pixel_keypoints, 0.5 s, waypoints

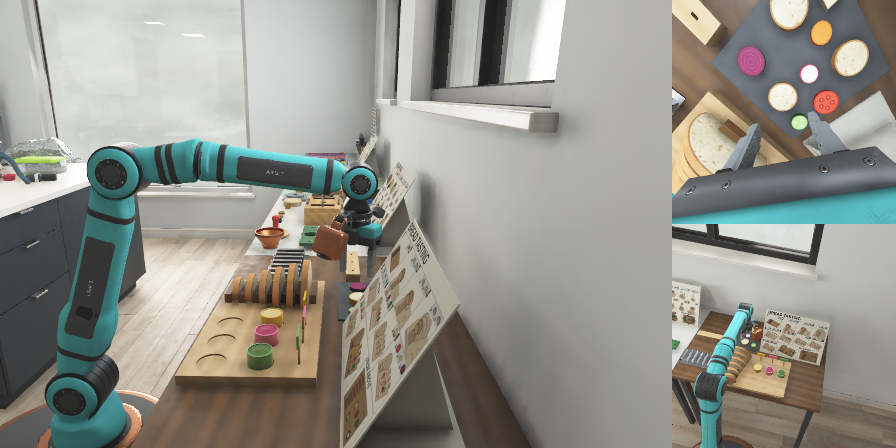R 51 114 1127, -1 96 27, 87 14 -47, 65. Base. Camera 520, 1 -96 -27

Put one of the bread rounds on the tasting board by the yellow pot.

R524540532509600532537611531 B500500500
